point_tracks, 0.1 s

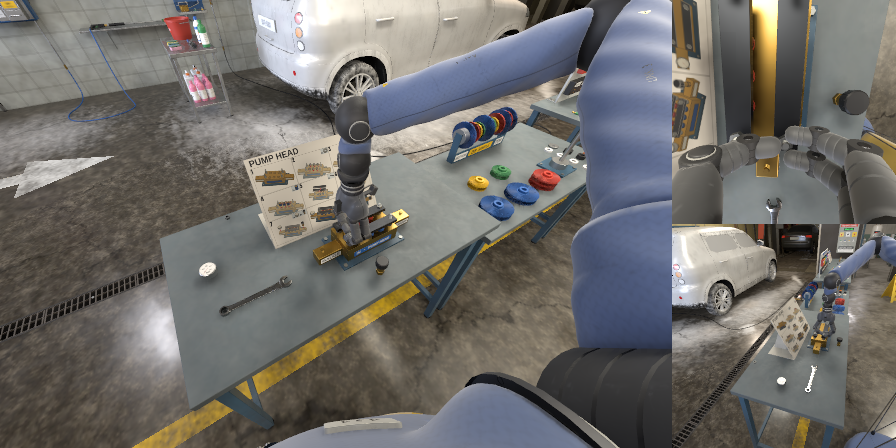R 40 33 787, 0 69 72, 51 62 -59, 3, tips 0 -15 158, 15 10 160, -15 11 160. Base. Head -15 46. Camera 695, 0 -69 -72
0: (350.1, 204.7, 0.700)
1: (346.3, 231.6, 0.794)
2: (350.3, 236.5, 0.780)
3: (0.000, -0.015, 0.158)
4: (0.015, 0.010, 0.160)
5: (-0.015, 0.011, 0.160)
base: (0.000, 0.000, 0.000)
head: (-0.261, 0.805)

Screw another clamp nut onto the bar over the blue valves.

0: (350.2, 204.8, 0.700)
1: (348.0, 231.6, 0.794)
2: (348.9, 236.6, 0.780)
3: (0.000, -0.009, 0.155)
4: (0.015, 0.005, 0.157)
5: (-0.015, 0.006, 0.158)
